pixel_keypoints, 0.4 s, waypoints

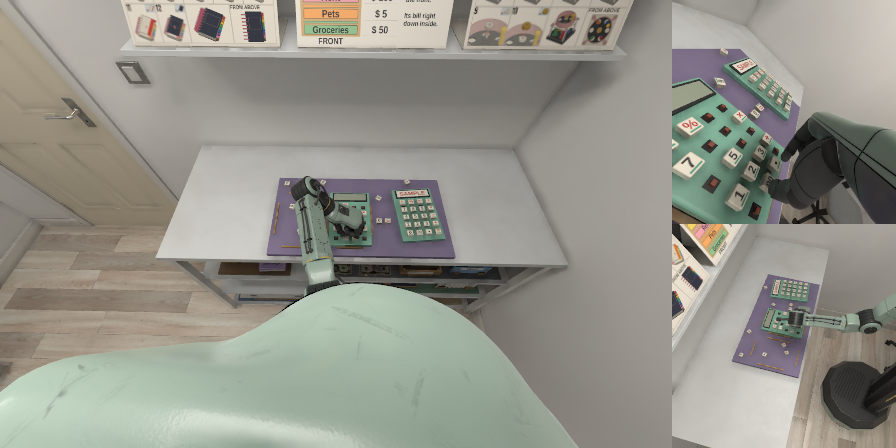R 51 33 959, 8 64 77, 99 0 -10, 19, tips 20 30 149, 20 84 150, 8 52 81, -13 49 75. Base. Camera 1754, 0 -53 -85

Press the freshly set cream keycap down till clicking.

R516481505511513504521513504t499499500i500499500m499500507r500499504
